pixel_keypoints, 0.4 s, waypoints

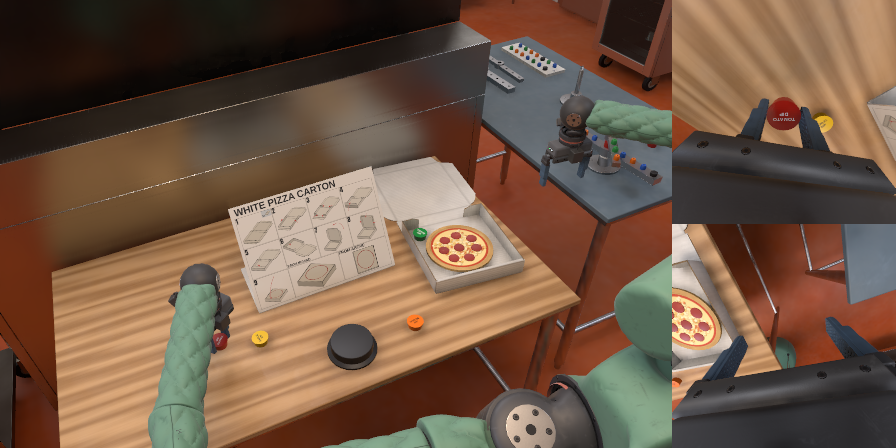R 647 -134 1629, 6 76 65, 96 -22 16, 110. L -290 288 1403, 6 75 65, 50 -59 64, 42. Base. Camera 2023, -6 -75 -65

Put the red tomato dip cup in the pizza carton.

R732376500704436501742422500 L431595527443632523431655527
